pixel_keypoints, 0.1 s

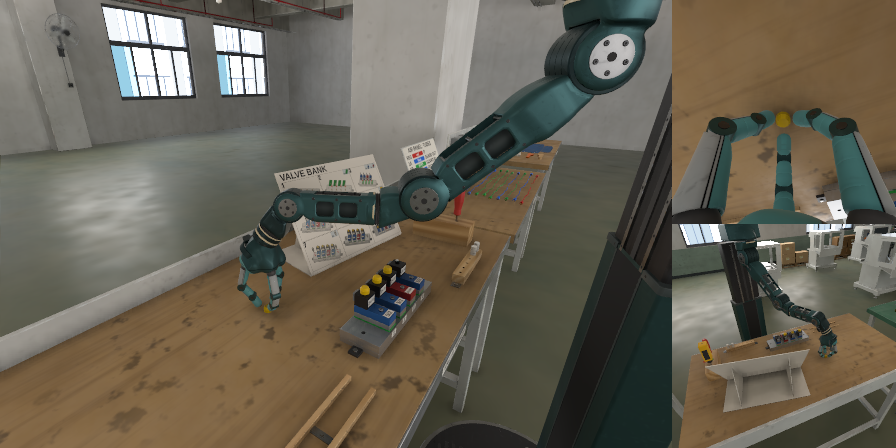R -159 178 789, 2 93 37, 100 -4 6, 26, tips 0 -22 152, 18 11 152, -18 10 152. Base. Camera 493, 1 -93 -38

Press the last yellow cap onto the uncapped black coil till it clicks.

R427544500420614500443612501t500498500i501501500m498501501 B500500500
